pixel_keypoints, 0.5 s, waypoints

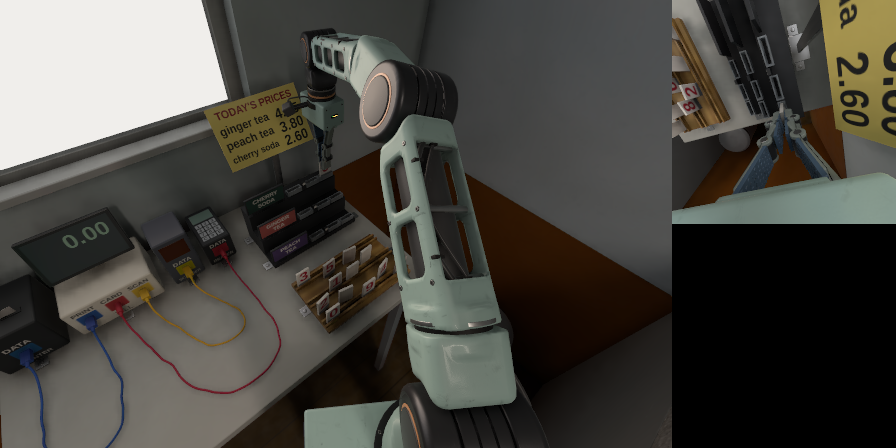R -32 -172 837, 0 66 75, -61 -59 53, 4. Base. Head -5 48. Camera 665, 0 -67 -74

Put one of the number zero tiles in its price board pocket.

R486346504492412499483401508 B500500500
